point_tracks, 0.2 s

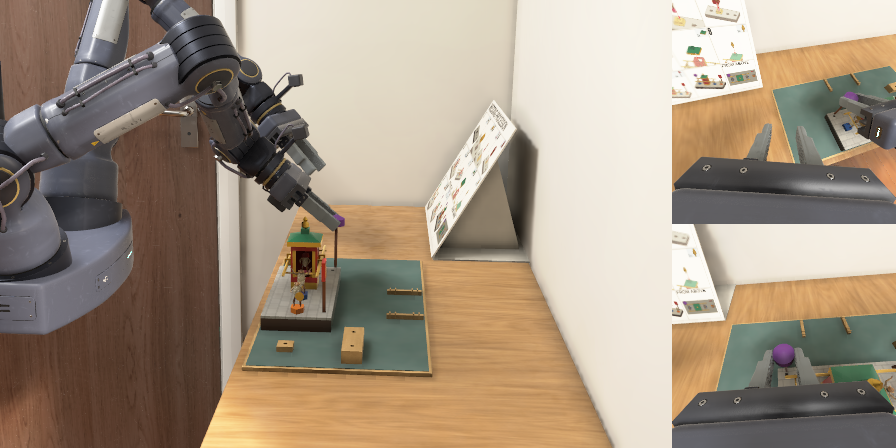R -7 -6 1679, 76 64 11, -6 24 -97, 29. L -43 -113 1843, 64 76 -9, -40 24 -88, 34. Base. Camera 550, 1 -97 -26
0: (278.9, 175.7, 1.666)
1: (332.0, 216.2, 1.703)
2: (330.4, 222.6, 1.656)
10: (273.3, 118.4, 1.854)
11: (306.8, 167.5, 1.819)
12: (318.6, 162.3, 1.867)
base: (0.000, 0.000, 0.000)

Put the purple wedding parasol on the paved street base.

0: (276.2, 176.8, 1.667)
1: (329.7, 216.9, 1.702)
2: (328.1, 222.9, 1.658)
10: (273.3, 118.4, 1.853)
11: (306.8, 167.5, 1.819)
12: (318.7, 162.3, 1.867)
